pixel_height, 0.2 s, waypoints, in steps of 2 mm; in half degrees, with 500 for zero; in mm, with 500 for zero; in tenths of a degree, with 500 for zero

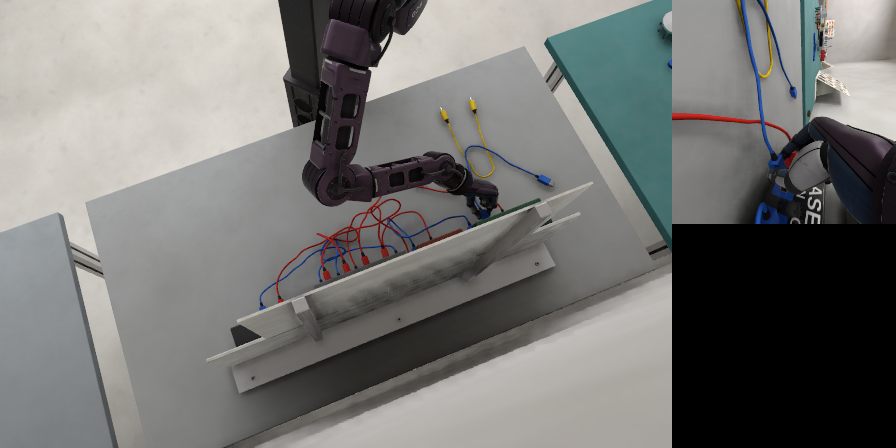R 337 1166 393, 28 73 -63, 91 1 41, 4, tips 14 27 104, 14 49 106, 6 38 53, -9 36 47, -18 35 43. Base. Camera 2058, -2 95 30, 100 2 0

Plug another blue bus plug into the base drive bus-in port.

R484213446502500500496t502525489i504474487r500499500l500500500 B500500500
